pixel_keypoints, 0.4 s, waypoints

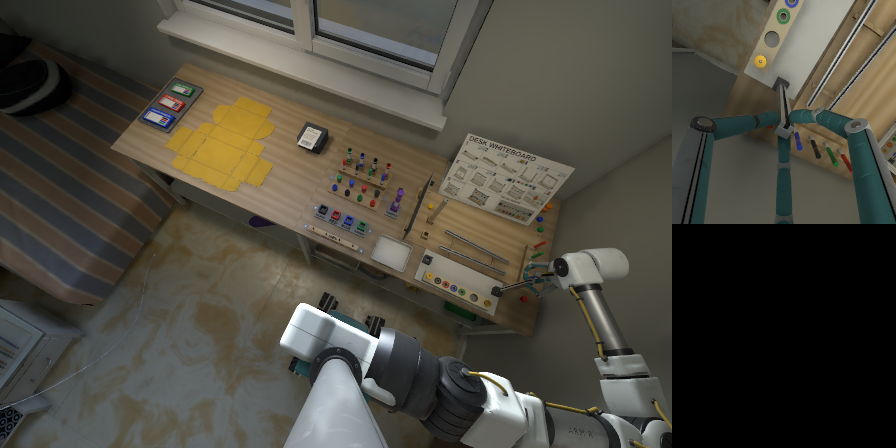R 654 195 998, 2 33 94, 45 -85 29, 14, tips 0 -13 200, 12 6 201, -11 7 201. Base. Camera 1254, -1 -36 -93

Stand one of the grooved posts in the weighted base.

R712578521687590520689582517t500509497i479493492m521493492 B499500500
